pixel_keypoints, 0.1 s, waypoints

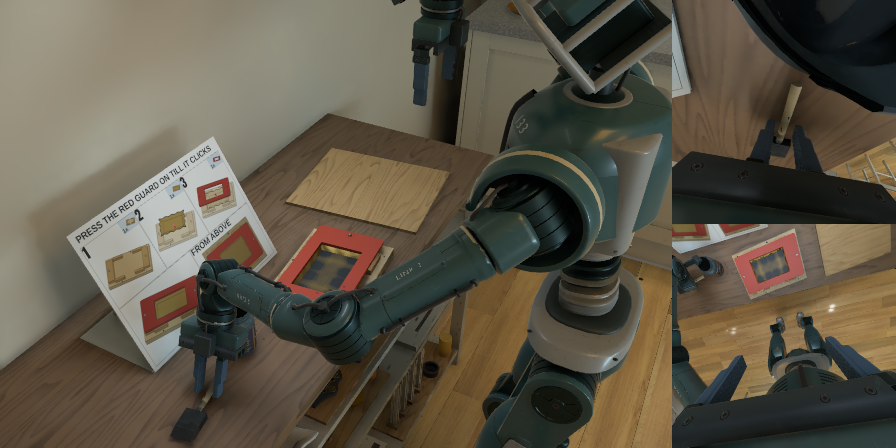R 166 -235 1200, 0 82 58, 49 -50 71, 110. L -228 292 1275, -14 96 23, 94 20 -26, 26. Base. Camera 999, 0 -82 -58

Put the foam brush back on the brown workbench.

R603185500 L380610469385712469361702469 B500501500
